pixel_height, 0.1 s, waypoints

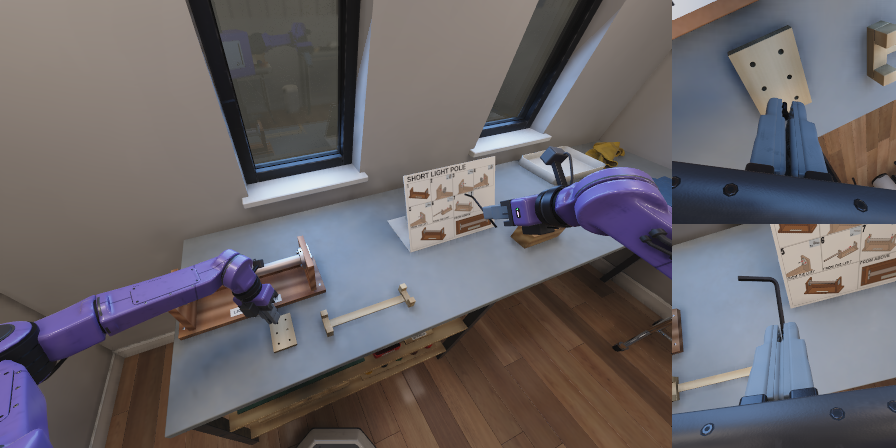R 347 363 400, -18 71 68, 97 0 25, 3. L -178 670 298, 30 94 -13, 93 -32 -16, 7. Base. Head 0 45. Camera 759, 0 71 71, 100 0 0

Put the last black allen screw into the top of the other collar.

R491211396500499501497 L276288139488436517493 B500500500 E498501
